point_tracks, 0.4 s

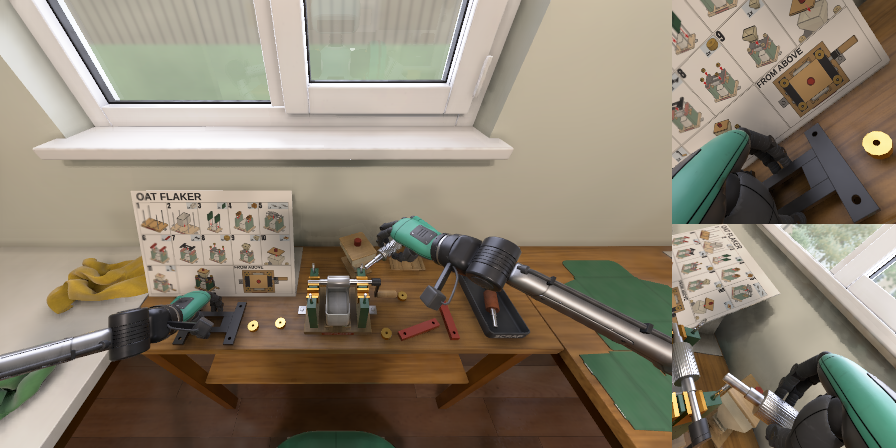R 128 59 530, -15 36 92, -62 -76 19, 25, tips 15 27 124, 23 67 125, 5 66 125, -10 43 56, -22 42 51. L -318 248 572, 1 73 68, 0 68 -73, 49, tips 15 -15 124, 24 -79 126, 6 -79 125, -10 -43 56, -22 -42 51. Head 0 38. Camera 585, 0 -75 -66
0: (413.1, 231.2, 0.419)
1: (395.5, 255.3, 0.525)
2: (382.8, 240.6, 0.534)
3: (0.015, 0.027, 0.124)
4: (0.023, 0.067, 0.125)
5: (0.005, 0.066, 0.125)
6: (-0.010, 0.043, 0.056)
7: (-0.022, 0.042, 0.051)
10: (189.4, 295.9, 0.491)
11: (204.8, 333.9, 0.547)
12: (215.6, 307.1, 0.598)
13: (0.015, -0.015, 0.124)
14: (0.024, -0.079, 0.126)
15: (0.006, -0.079, 0.125)
16: (-0.010, -0.043, 0.056)
17: (-0.022, -0.042, 0.051)
head: (0.000, 0.664)

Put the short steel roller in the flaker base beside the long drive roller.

0: (388.0, 259.9, 0.379)
1: (371.9, 268.6, 0.493)
2: (366.5, 255.9, 0.498)
3: (0.016, 0.057, 0.112)
4: (0.022, 0.054, 0.120)
5: (0.005, 0.050, 0.119)
6: (-0.011, 0.043, 0.055)
10: (189.3, 296.0, 0.490)
11: (205.9, 330.9, 0.552)
12: (214.5, 309.8, 0.592)
13: (0.016, -0.038, 0.120)
14: (0.023, -0.068, 0.124)
15: (0.006, -0.067, 0.122)
17: (-0.021, -0.042, 0.051)
head: (-0.001, 0.665)
